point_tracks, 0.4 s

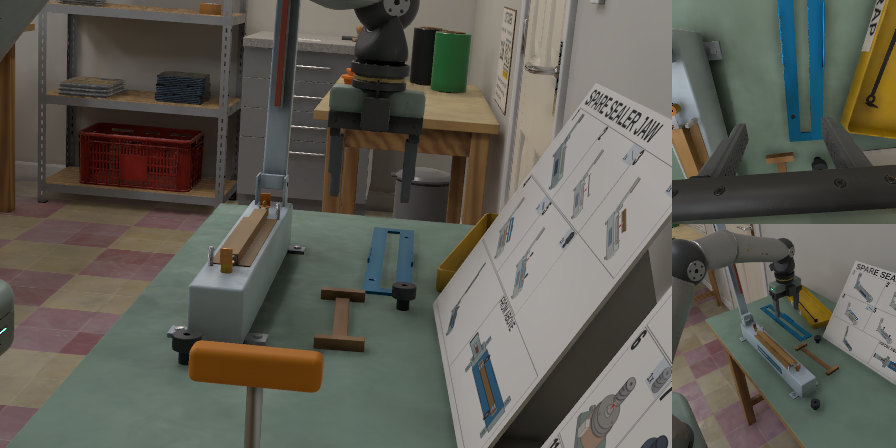R 41 -43 1266, -8 97 23, 99 9 -6, 74. Base. Camera 360, 7 -97 -23
0: (377.7, 88.5, 1.238)
1: (330.5, 184.2, 1.269)
2: (408.0, 191.4, 1.263)
base: (0.000, 0.000, 0.000)

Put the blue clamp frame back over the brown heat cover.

0: (399.6, 124.7, 1.270)
1: (353.5, 217.4, 1.301)
2: (429.2, 224.1, 1.295)
